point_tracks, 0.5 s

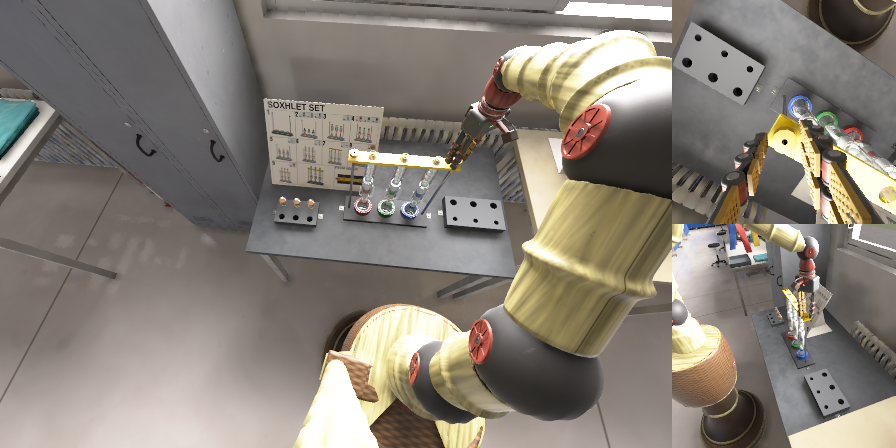R 372 -200 782, 0 42 91, -89 42 -19, 36. Base. Camera 1737, 0 -42 -91
0: (477.9, 127.0, 0.673)
1: (465.3, 153.4, 0.787)
2: (450.5, 160.4, 0.776)
base: (0.000, 0.000, 0.000)

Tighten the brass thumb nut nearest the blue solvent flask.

0: (477.5, 127.0, 0.671)
1: (455.1, 149.6, 0.792)
2: (460.1, 164.6, 0.769)
